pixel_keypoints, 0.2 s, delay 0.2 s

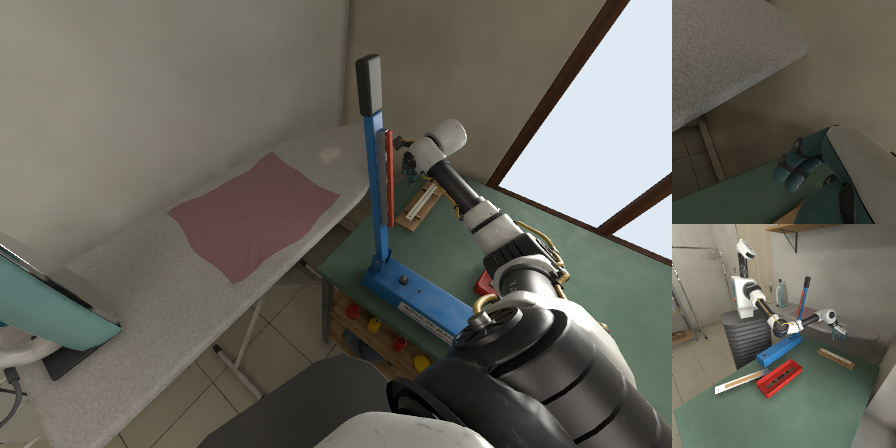R 229 -151 797, -4 64 77, 1 -77 64, 36, tips 15 21 124, 24 72 125, 6 72 125, -10 40 66, -21 39 59. Base. Head -33 46. Camera 622, 4 -64 -77

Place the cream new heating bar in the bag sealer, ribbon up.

R593382526587439524575420524t500501500i500500500m500500500r500500500l500500500 B500500500
